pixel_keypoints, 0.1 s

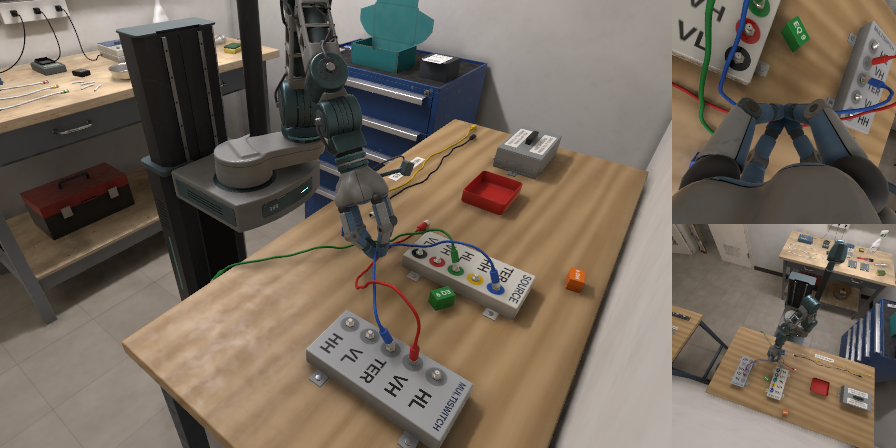R 80 47 824, 29 95 12, -83 31 -46, 1, tips 0 -9 156, 9 0 157, 0 10 158, -9 0 157. Base. Camera 583, 2 -81 -58

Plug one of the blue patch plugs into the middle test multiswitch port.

R517436455539524463533528466t500537469i449500445m500450446r551500445 B500500500
